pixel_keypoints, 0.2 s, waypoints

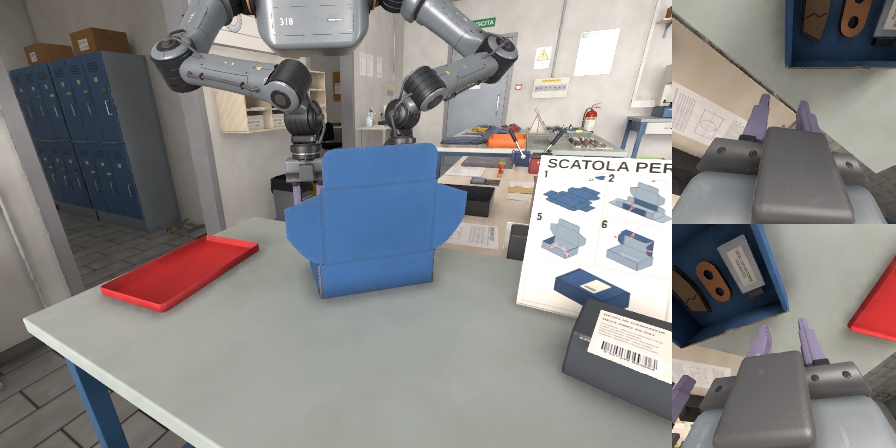R -62 -34 765, 4 94 34, -100 5 -3, 40. L 172 -71 850, 3 96 26, -100 4 -2, 40. Base. Camera 377, -4 -94 -35

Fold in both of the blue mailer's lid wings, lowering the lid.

R460401460478476470452482449 L578387463564458473588459457 B500500500
